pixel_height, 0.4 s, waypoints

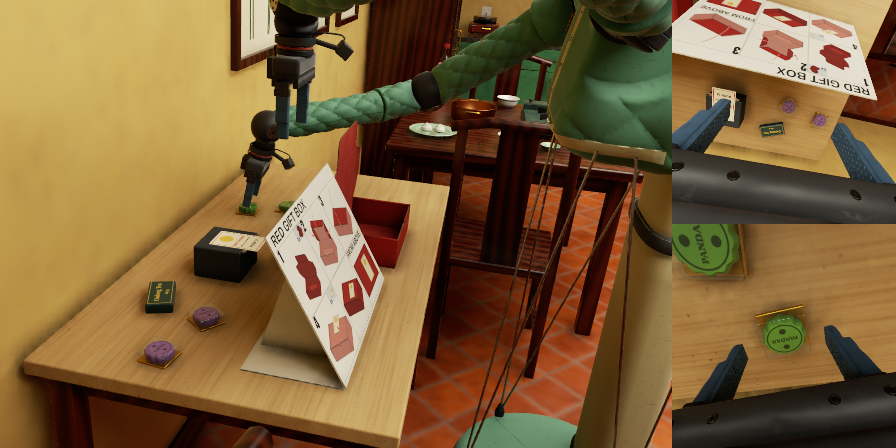R -198 650 1679, -20 98 2, -12 0 -99, 84. L -59 289 1118, 0 100 0, -22 0 -98, 110. Base. Camera 696, 2 39 92, 100 -6 0

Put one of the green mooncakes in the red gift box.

R248205020500500500500 L292123407500500500500 B500500500
